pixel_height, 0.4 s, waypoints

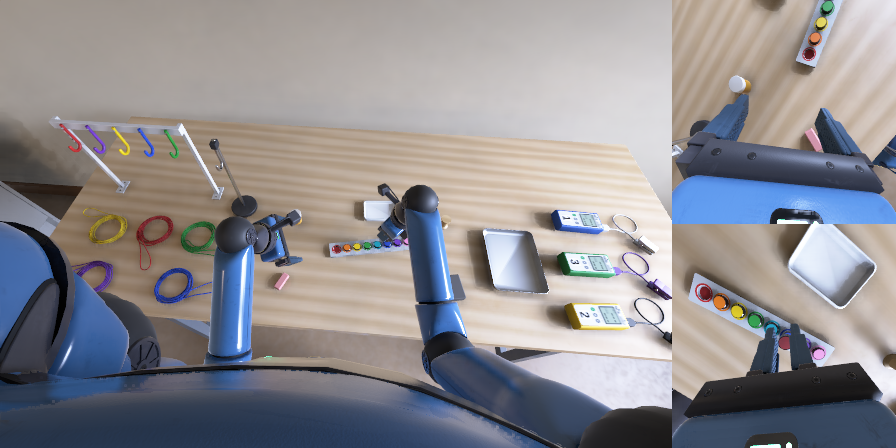R 145 742 419, -18 97 18, 71 0 71, 20. L -120 683 360, 33 86 40, 31 30 -90, 94. Camera 803, 0 85 52, 100 0 0

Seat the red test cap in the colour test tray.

R349237057500490500480 L289241121
